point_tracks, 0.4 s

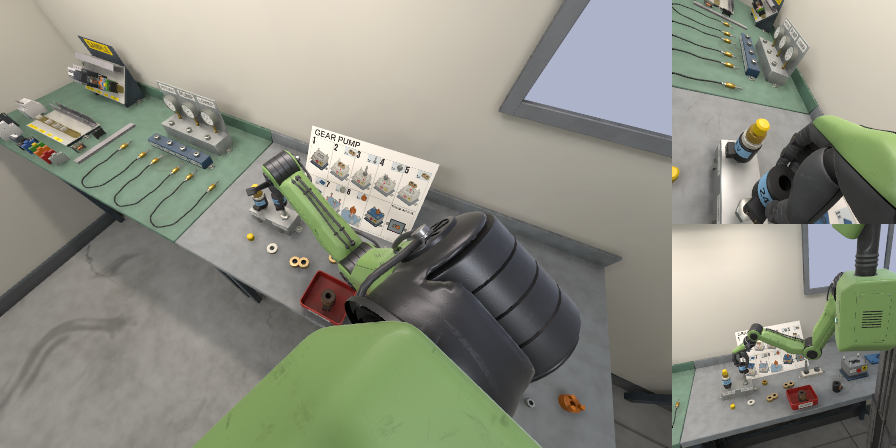R -181 -91 768, 0 54 84, -43 -76 49, 36, tips 15 22 124, 23 72 125, 6 73 125, -11 43 55. Head -43 58. Camera 1658, 0 -54 -84
0: (268.3, 165.5, 0.667)
1: (280.0, 200.2, 0.755)
2: (274.3, 187.6, 0.782)
3: (0.015, 0.022, 0.124)
4: (0.023, 0.072, 0.125)
5: (0.006, 0.073, 0.125)
6: (-0.011, 0.043, 0.055)
head: (-0.750, 1.006)

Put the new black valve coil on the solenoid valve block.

0: (277.2, 176.0, 0.707)
1: (281.0, 207.2, 0.795)
2: (278.8, 197.7, 0.816)
3: (0.017, 0.046, 0.117)
4: (0.021, 0.059, 0.122)
5: (0.006, 0.060, 0.121)
head: (-0.748, 1.006)
